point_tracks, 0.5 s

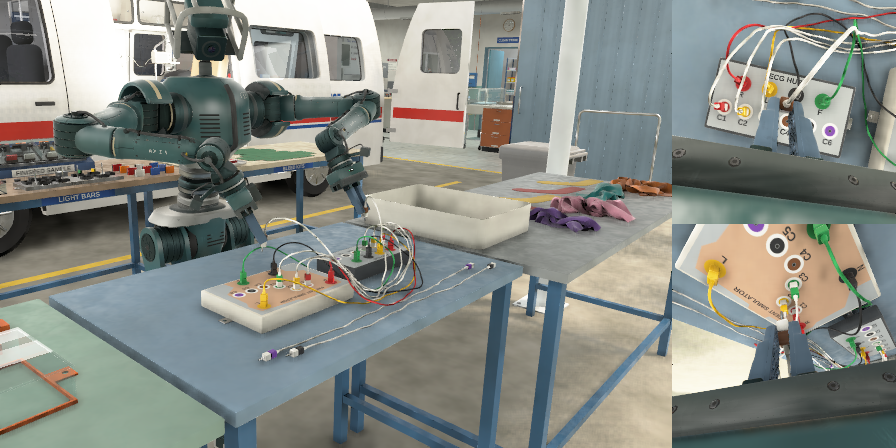R -168 28 1293, 43 84 35, -31 -22 92, 12. L 73 -42 1592, 44 90 -2, -65 30 -70, 12. Base. Camera 523, 2 -97 -25
0: (232.9, 189.4, 1.252)
1: (260.7, 237.4, 1.278)
2: (257.9, 234.0, 1.308)
10: (342.4, 168.1, 1.594)
11: (358.2, 209.2, 1.581)
12: (365.3, 205.8, 1.603)
base: (0.000, 0.000, 0.000)

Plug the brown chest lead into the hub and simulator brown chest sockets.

0: (226.2, 220.4, 1.288)
1: (259.5, 261.2, 1.323)
2: (258.1, 258.5, 1.341)
10: (331.2, 192.0, 1.626)
11: (351.1, 229.9, 1.605)
12: (354.8, 228.2, 1.622)
